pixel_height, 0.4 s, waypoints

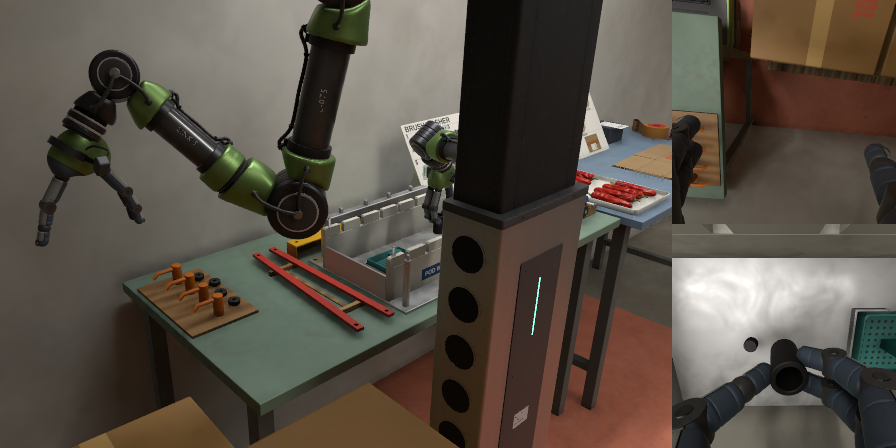R 275 617 1521, -1 100 -1, -70 -1 -72, 17, tips 0 -16 143, 12 18 146, -12 17 146. L -391 374 895, 0 100 0, -76 0 -65, 126, tips 0 75 145, 12 -74 147, -12 -74 147. Base. Camera 719, 0 39 92, 100 0 0

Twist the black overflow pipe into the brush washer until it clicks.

R447218082501511499485t500523489i500476490m500477490 L090223346500500500500 B500500500
